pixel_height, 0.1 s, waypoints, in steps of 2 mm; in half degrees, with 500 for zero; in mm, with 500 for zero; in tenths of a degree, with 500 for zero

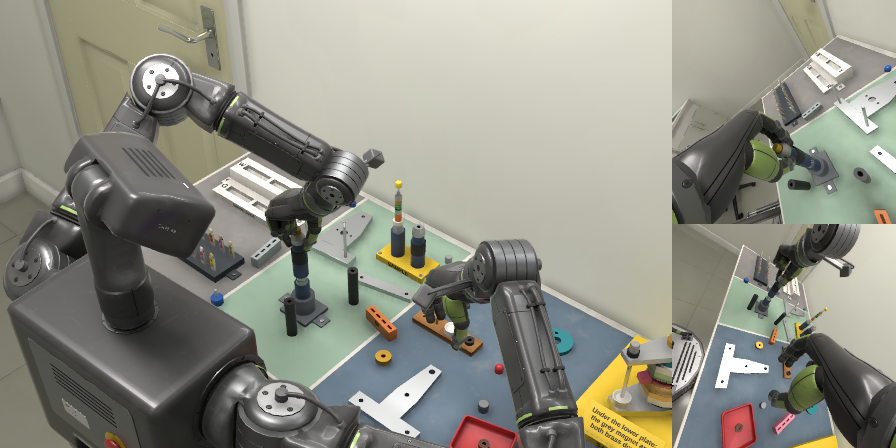R 126 923 908, 0 100 0, -40 0 92, 46, tips 15 17 124, 24 77 125, 7 77 126, -10 40 66, -21 39 60. L -97 964 1160, -5 100 3, 75 5 -66, 14, tips 15 -32 124, 24 -60 125, 6 -61 125, -10 -43 56, -22 -42 51. Base. Camera 1926, -2 62 78, 100 3 0

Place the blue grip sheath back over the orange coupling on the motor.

R445326502500499500500t500500500m500500500r500500500l500500501 L299244478499500499487t501487496i499506498m500508497r500500500l500500500 B500500500
